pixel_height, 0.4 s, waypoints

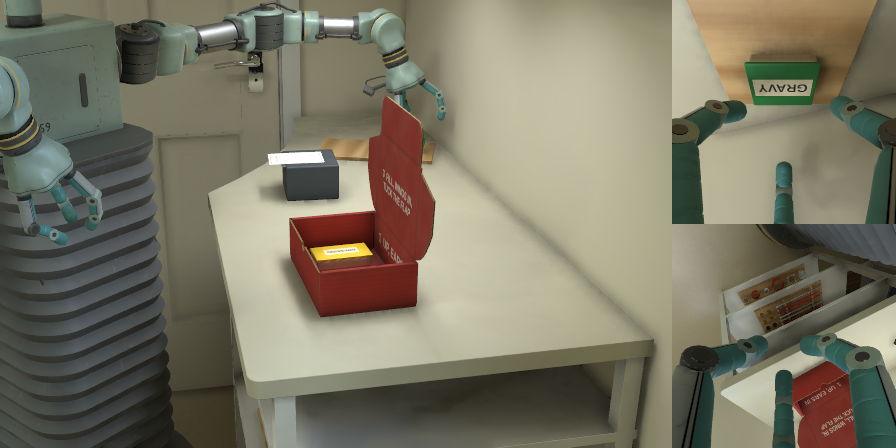R -378 472 1202, 26 91 34, 55 -42 72, 35, tips 0 -26 146, 22 13 146, -22 12 146. L 202 559 2089, 39 92 -6, -31 20 93, 84, tips 0 55 147, 41 -23 146, -41 -24 146. Base. Camera 641, 0 37 93, 100 0 0

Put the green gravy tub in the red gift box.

R072223169t500500500i500500500m500500500 L423133052500500500513t500501499i508495500m492495500 B500500500
